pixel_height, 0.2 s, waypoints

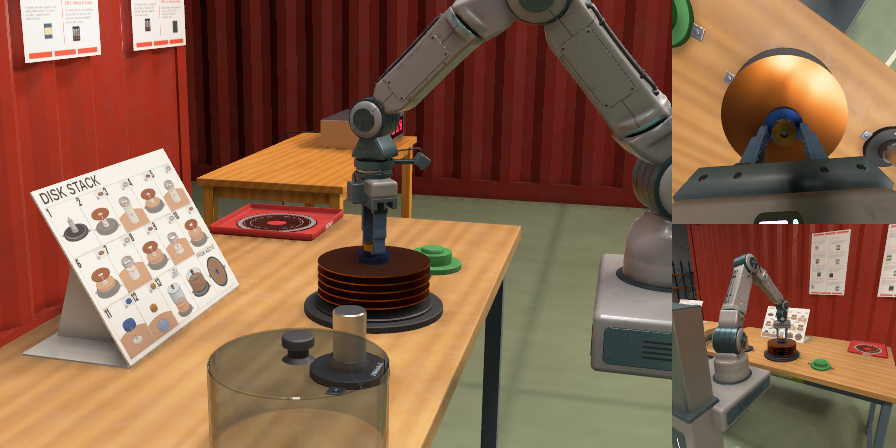R 65 425 1560, 0 100 0, 30 0 -95, 44. Base. Camera 547, 0 24 97, 100 0 0

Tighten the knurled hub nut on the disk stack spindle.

R373242123500441500500 B500500500
